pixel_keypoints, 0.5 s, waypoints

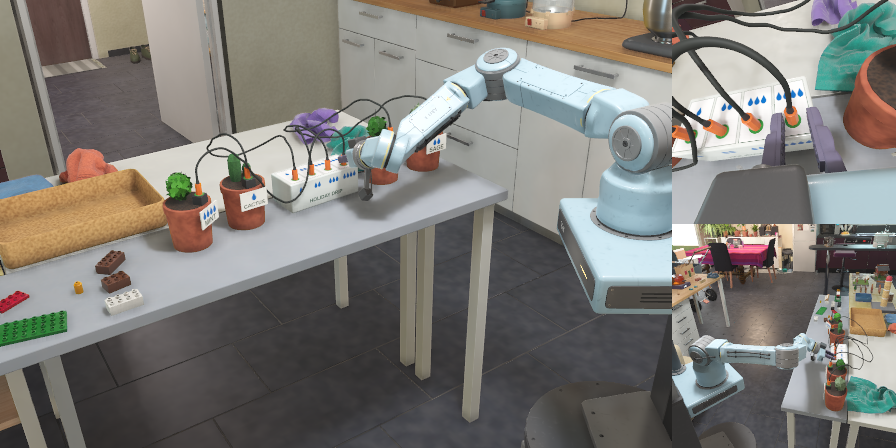R 20 -159 1658, -51 0 86, 82 -30 49, 23. Base. Camera 1484, -4 -89 -46

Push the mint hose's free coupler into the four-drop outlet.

R553383453515395455532387457 B500500500
